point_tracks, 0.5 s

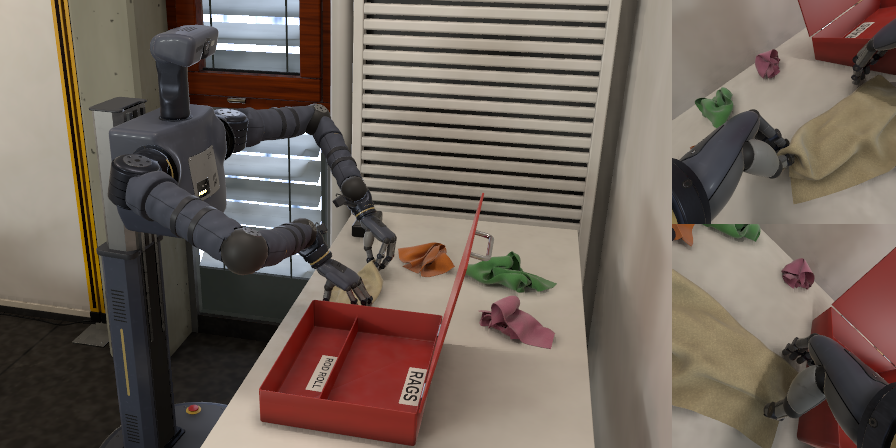R 25 208 1936, 1 93 36, 96 9 -27, 82, tips 15 -2 124, 22 95 125, 4 96 125, -12 96 122, -27 95 107. L 108 115 2120, -11 98 14, -83 -17 53, 0, tips 15 -37 124, 21 -51 126, 2 -47 125, -12 -46 122, -27 -49 109. Base. Camera 1747, 0 -93 -38
0: (344.7, 262.8, 1.892)
1: (325.4, 304.9, 1.949)
2: (365.2, 309.8, 1.922)
3: (0.015, -0.002, 0.124)
4: (0.022, 0.095, 0.125)
5: (0.004, 0.096, 0.125)
6: (-0.012, 0.096, 0.122)
7: (-0.027, 0.095, 0.107)
10: (380.1, 221.9, 2.103)
11: (371.7, 265.0, 2.125)
12: (378.1, 266.5, 2.115)
13: (0.015, -0.037, 0.124)
14: (0.021, -0.051, 0.126)
15: (0.002, -0.047, 0.125)
16: (-0.012, -0.046, 0.122)
17: (-0.027, -0.049, 0.109)
base: (0.000, 0.000, 0.000)

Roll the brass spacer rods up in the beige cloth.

0: (344.5, 267.4, 1.897)
1: (325.2, 309.2, 1.955)
2: (365.0, 314.2, 1.927)
4: (0.021, 0.095, 0.125)
7: (-0.028, 0.096, 0.106)
13: (0.018, -0.065, 0.112)
14: (0.019, -0.033, 0.118)
15: (0.005, -0.039, 0.120)
